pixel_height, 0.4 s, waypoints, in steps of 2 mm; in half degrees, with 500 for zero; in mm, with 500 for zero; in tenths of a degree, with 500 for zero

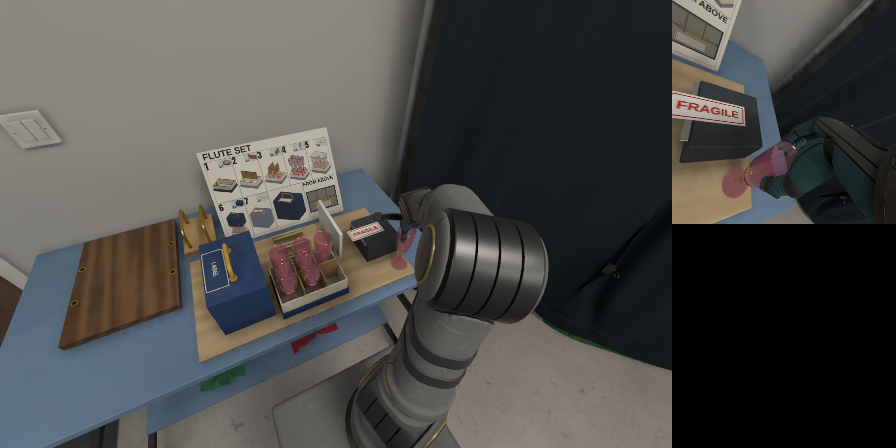R 190 548 513, 0 100 0, 35 0 94, 40, tips 13 12 104, 18 64 105, 3 65 106. Base. Camera 1512, 0 71 71, 100 0 0

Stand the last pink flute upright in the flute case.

R405227491500500500486t500512498i500495499m500495499 B500500500
